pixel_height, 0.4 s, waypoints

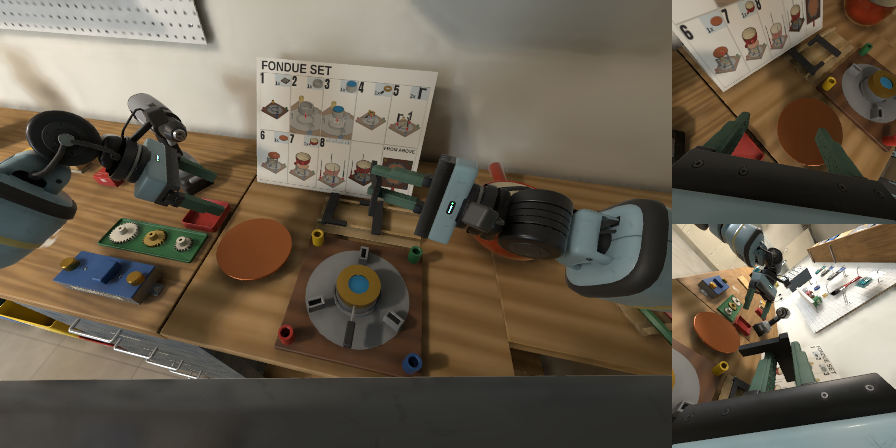R 64 263 299, -90 2 43, 15 -92 36, 21. L -243 356 374, 60 75 28, 40 2 -92, 92. Base. Camera 494, 0 77 63, 100 0 0

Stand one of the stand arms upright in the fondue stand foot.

R377199187449503503492 L211191138 B500500500
